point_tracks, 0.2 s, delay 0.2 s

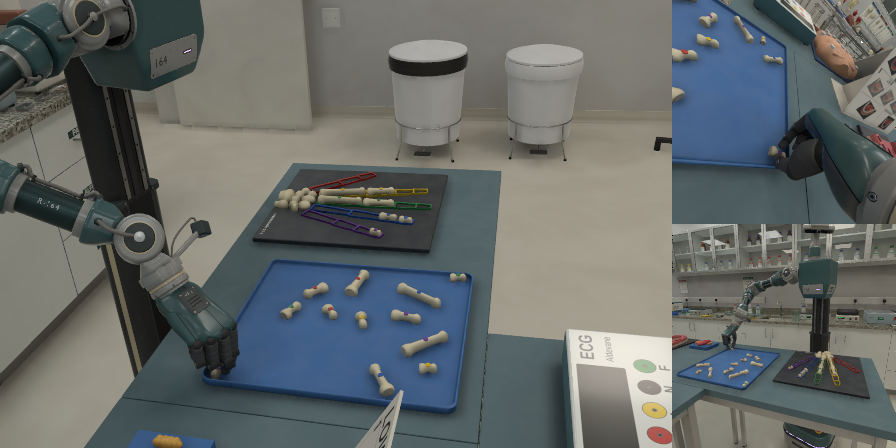R -176 211 1043, 6 88 48, 82 23 -53, 2, tips 15 34 124, 16 59 125, 7 44 73, -10 40 65, -21 39 58. Base. Camera 687, -6 -88 -47
0: (205.9, 297.5, 0.986)
1: (212.6, 361.0, 1.049)
2: (223.3, 366.0, 1.037)
3: (0.015, 0.034, 0.124)
4: (0.016, 0.059, 0.125)
5: (0.007, 0.044, 0.073)
6: (-0.010, 0.040, 0.065)
7: (-0.021, 0.039, 0.058)
base: (0.000, 0.000, 0.000)

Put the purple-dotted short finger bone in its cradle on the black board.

0: (206.4, 301.3, 0.989)
1: (212.4, 364.1, 1.053)
2: (224.5, 369.7, 1.040)
3: (0.015, 0.032, 0.125)
4: (0.016, 0.061, 0.126)
5: (0.007, 0.044, 0.074)
6: (-0.010, 0.040, 0.066)
7: (-0.021, 0.039, 0.059)
